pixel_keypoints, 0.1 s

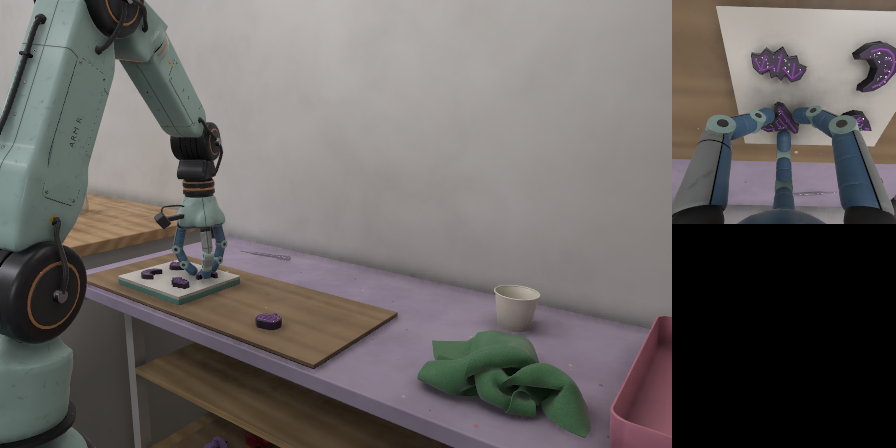R -264 89 1032, 0 97 22, -43 -20 88, 25, tips 0 -21 146, 18 10 146, -18 10 146. Camera 357, 1 -98 -22

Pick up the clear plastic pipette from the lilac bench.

R365461498372555496365544501t500499500i501500500m498501500
